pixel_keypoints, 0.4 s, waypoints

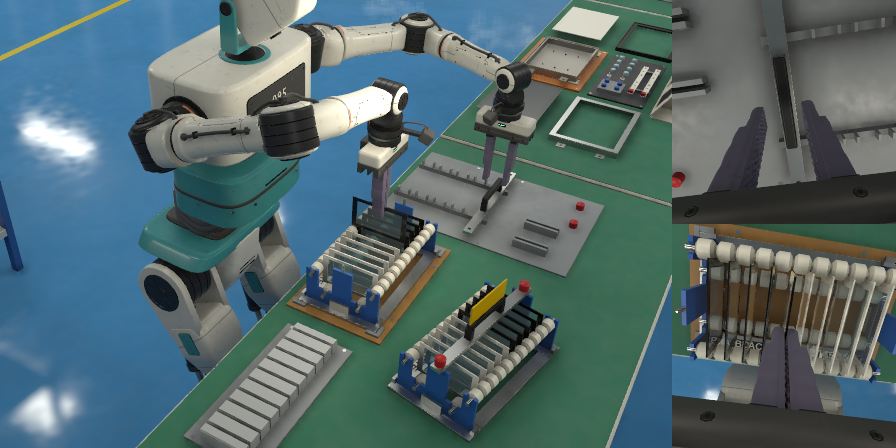R 89 -30 1635, -3 80 60, -50 50 -70, 1. L 382 -113 1894, -3 80 60, -86 -32 39, 37. Base. Camera 1116, 3 -80 -60

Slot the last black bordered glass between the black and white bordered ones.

R546416506543486505540492507 L665363500647423500669433500 B500500500
